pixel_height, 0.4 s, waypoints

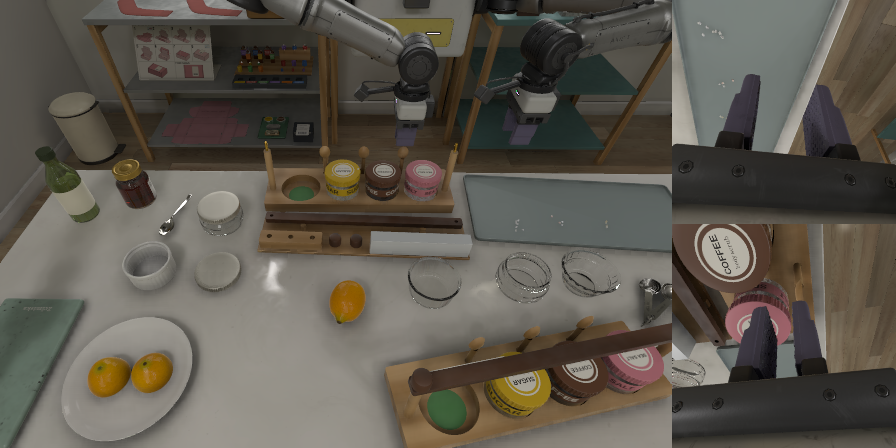R 148 505 720, 0 100 0, 3 0 100, 17. L 370 469 686, 0 100 0, 2 0 100, 38. Base. Camera 646, 0 74 68, 100 1 0

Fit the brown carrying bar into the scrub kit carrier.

R387156144500501500517 L516131177 B500500500
